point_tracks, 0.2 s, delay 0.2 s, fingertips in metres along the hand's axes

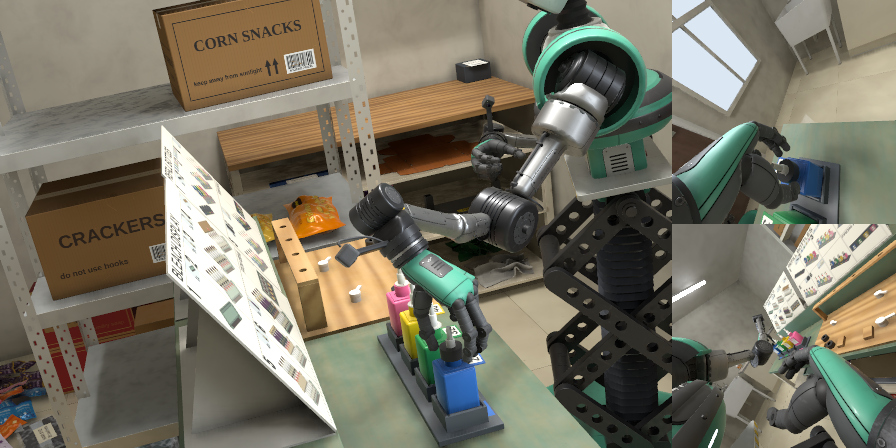R 372 -140 1716, 44 25 -86, -88 31 -36, 51, tips 15 14 124, 24 80 126, 6 80 125, -10 40 66, -21 39 60. L 163 174 1122, 18 93 33, -77 -8 64, 46, tips 15 -16 124, 24 -77 126, 6 -77 126, -10 -40 66, -22 -39 59. Base. Camera 707, -17 -92 -34
0: (473.8, 149.1, 1.819)
1: (519.7, 154.0, 1.729)
2: (493.5, 163.1, 1.703)
3 thumb: (0.015, 0.014, 0.124)
4 index: (0.024, 0.080, 0.126)
5 middle: (0.006, 0.080, 0.125)
6 ring: (-0.010, 0.040, 0.066)
7 little: (-0.021, 0.039, 0.060)
10: (438.7, 268.8, 1.082)
11: (430.7, 341.4, 1.143)
12: (470.5, 349.8, 1.101)
13 thumb: (0.015, -0.016, 0.124)
14 index: (0.024, -0.077, 0.126)
15 middle: (0.006, -0.077, 0.126)
16 ring: (-0.010, -0.040, 0.066)
17 little: (-0.022, -0.039, 0.059)
base: (0.000, 0.000, 0.000)

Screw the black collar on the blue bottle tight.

0: (473.8, 149.1, 1.819)
1: (519.8, 154.0, 1.729)
2: (493.6, 163.1, 1.703)
3 thumb: (0.015, 0.013, 0.124)
5 middle: (0.006, 0.079, 0.125)
10: (436.6, 269.5, 1.084)
11: (431.8, 342.2, 1.142)
12: (464.2, 348.9, 1.110)
13 thumb: (0.015, -0.022, 0.124)
14 index: (0.024, -0.069, 0.126)
15 middle: (0.006, -0.069, 0.126)
17 little: (-0.022, -0.039, 0.060)
